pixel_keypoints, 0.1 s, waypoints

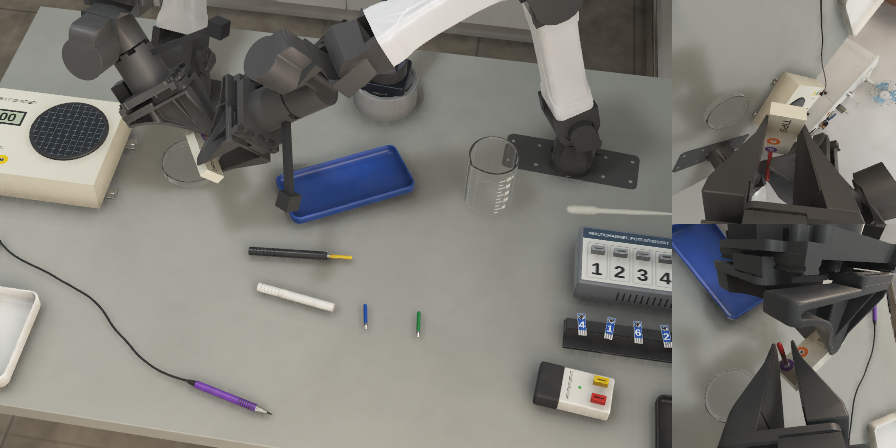R -164 -133 1475, 50 81 32, -14 43 -89, 15. L -164 -81 1452, -78 27 56, -62 -27 -73, 31. Camera 1217, 0 -63 -78

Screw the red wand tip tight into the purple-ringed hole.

R329241498381345500375359500 L437358493361393500385413492
